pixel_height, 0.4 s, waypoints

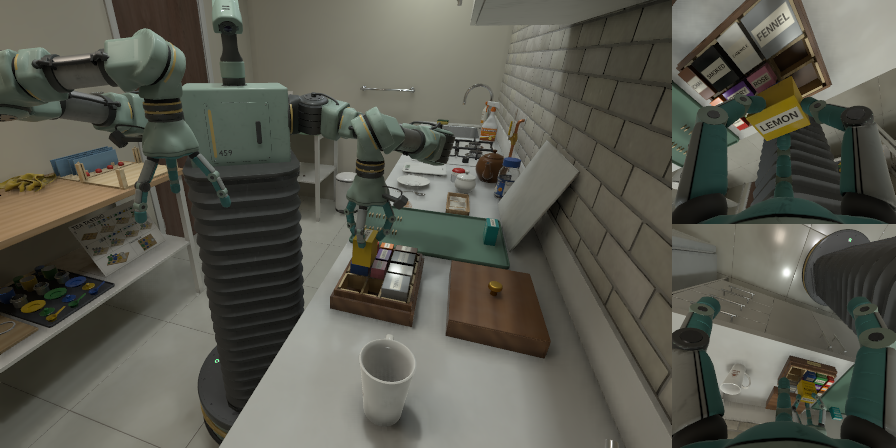R -290 249 603, 0 100 0, 49 0 87, 142, tips 0 -82 146, 71 41 146, -71 41 146. L 72 370 692, -1 100 1, -33 1 -94, 47, tips 0 30 146, 28 -16 146, -28 -16 146. Base. Camera 533, 1 44 90, 100 -1 0

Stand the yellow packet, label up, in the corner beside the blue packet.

R181199283500501500499t500500500i500500500m500500500 L353248146499499501485t500493498i486504496m515506495 B500500500
